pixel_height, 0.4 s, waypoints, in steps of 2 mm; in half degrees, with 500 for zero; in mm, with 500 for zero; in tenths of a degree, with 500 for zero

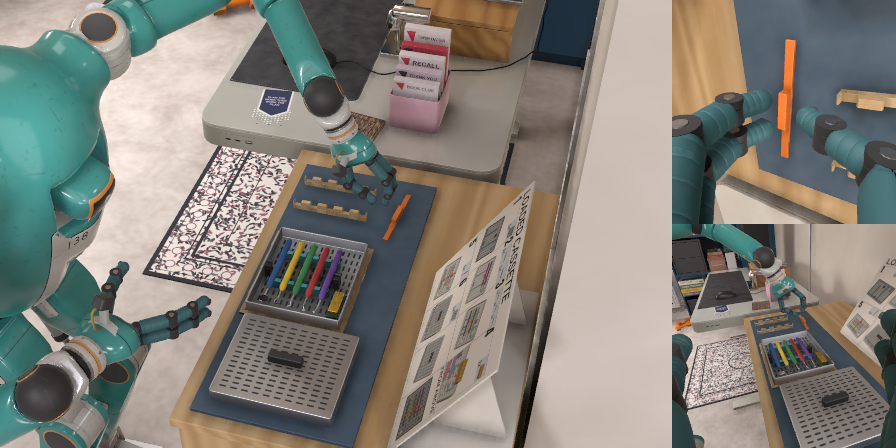R -256 1064 1010, 52 7 85, 85 1 -52, 126, tips 0 -75 146, 12 74 147, -12 74 147. L 79 1290 1472, 44 88 -16, -81 47 34, 16, tips 0 17 145, 12 -16 146, -12 -15 147. Base. Camera 2110, 0 68 73, 100 0 0

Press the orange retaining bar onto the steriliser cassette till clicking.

R159289523500500500500 L384198405506500517501t500500500i500499500m500500500 B500500500
